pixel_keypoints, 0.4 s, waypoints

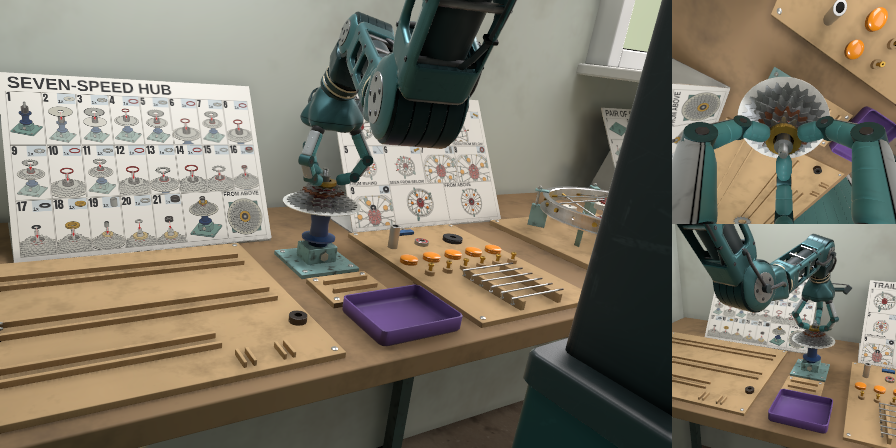R -18 -68 928, -11 94 32, 50 33 -80, 35, tips 0 -26 137, 22 13 137, -23 13 136. Base. Camera 367, 11 -94 -32

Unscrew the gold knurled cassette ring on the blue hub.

R495331500479435489496444509t500502498i496497497m504498497 B500500500
